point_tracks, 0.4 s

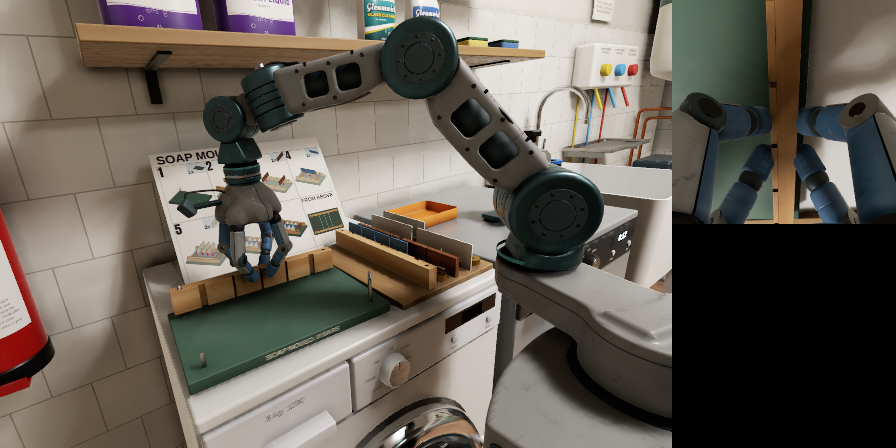R -142 80 640, 8 94 32, 23 -33 92, 26, tips 0 -23 156, 22 0 156, 0 22 156, -22 0 156. Base. Camera 327, -7 -95 -30
0: (246.7, 203.5, 0.601)
1: (251.5, 272.7, 0.619)
2: (262.3, 261.4, 0.661)
3: (0.000, -0.023, 0.156)
4: (0.022, 0.000, 0.156)
5: (0.000, 0.022, 0.156)
6: (-0.022, 0.000, 0.156)
base: (0.000, 0.000, 0.000)

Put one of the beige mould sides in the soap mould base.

0: (247.7, 207.2, 0.604)
1: (254.5, 274.0, 0.628)
2: (261.7, 266.2, 0.657)
3: (0.000, -0.012, 0.151)
4: (0.003, -0.001, 0.146)
5: (-0.001, 0.002, 0.144)
6: (-0.003, -0.001, 0.146)
